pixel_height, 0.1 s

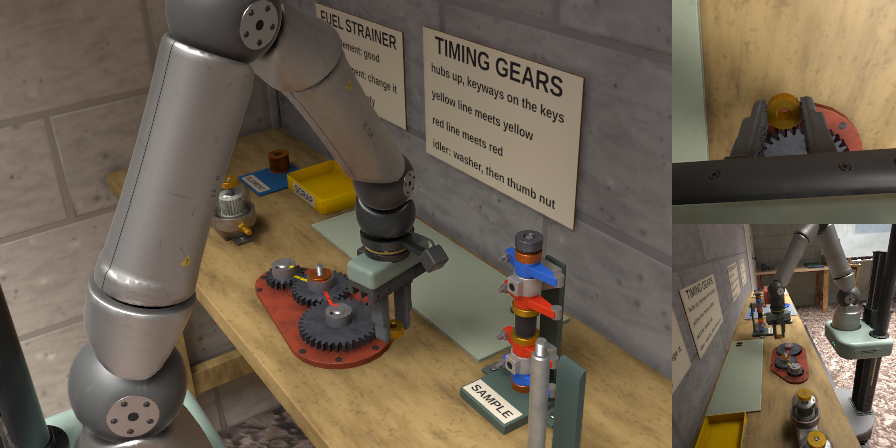R 27 652 909, 1 100 0, -73 1 -69, 29. Camera 701, -4 47 88, 100 8 0

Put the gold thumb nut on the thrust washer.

R366304066499468501490
